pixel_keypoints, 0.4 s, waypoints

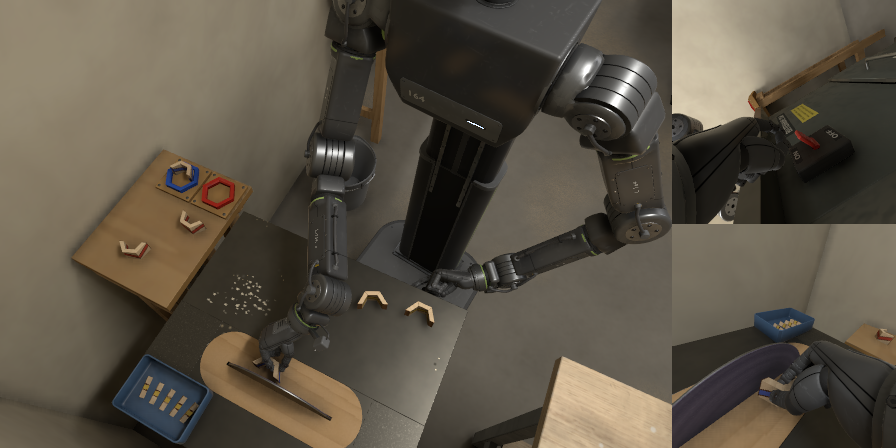R -119 286 925, -3 86 51, -100 -3 -1, 0, tips 14 30 104, 13 47 106, 6 38 53, -8 36 47, -18 35 43. L 218 186 1103, -66 75 -10, 72 59 -35, 0, tips 28 -65 79, 24 -92 102, 4 -33 53, -8 -31 49, -19 -31 46. Base. Camera 1878, -2 -49 -87

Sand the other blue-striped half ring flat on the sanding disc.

R437644500t502512496i502489495m500500500r500500500l500500500 L621558500593619500586611500t500499500i500500500m500500501r500499500l501501500 B500500500
